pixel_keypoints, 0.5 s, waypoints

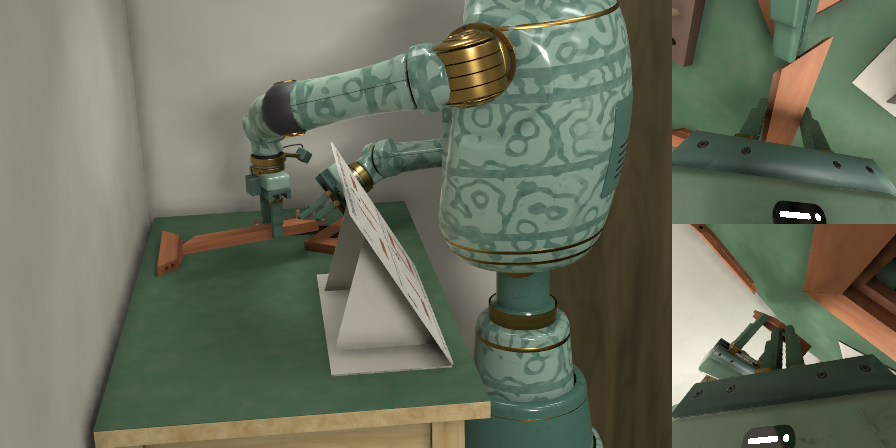R -60 -10 2125, -76 59 -27, 61 79 2, 6. L -126 7 2087, 4 94 34, 40 29 -87, 44. Base. Camera 765, -5 -94 -33

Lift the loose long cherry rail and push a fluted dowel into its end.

R514439500464479500476503500 L432418500441510502432498498 B500500500
